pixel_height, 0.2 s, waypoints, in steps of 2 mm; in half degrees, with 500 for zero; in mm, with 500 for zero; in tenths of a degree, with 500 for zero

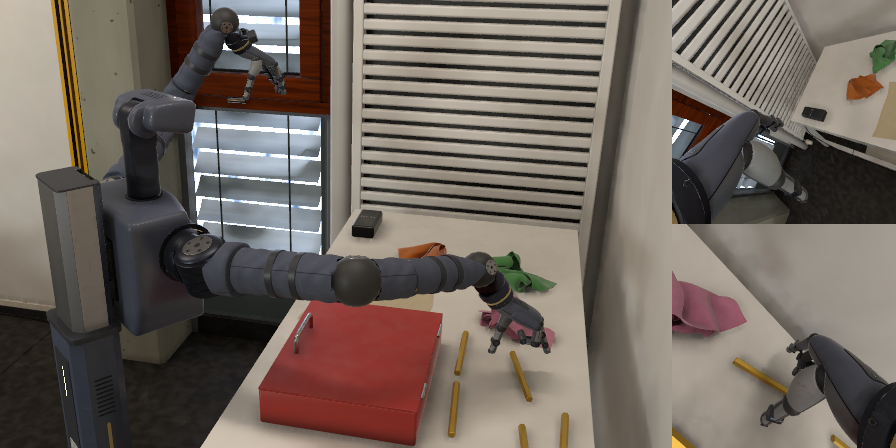R 400 884 1466, 0 100 0, 100 0 -1, 71, tips 15 -12 123, 16 106 124, 6 43 74, -10 40 67, -21 38 61. L -192 476 2116, 0 100 0, -79 0 -61, 96, tips 15 12 123, 21 -106 124, 4 -106 125, -13 -107 122, -28 -104 102. Base. Camera 1747, 0 38 93, 100 0 0

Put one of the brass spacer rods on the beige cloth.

R519349430500500500481t500516500i499489501m500500500r500500500l500500499 L264092635 B500500500
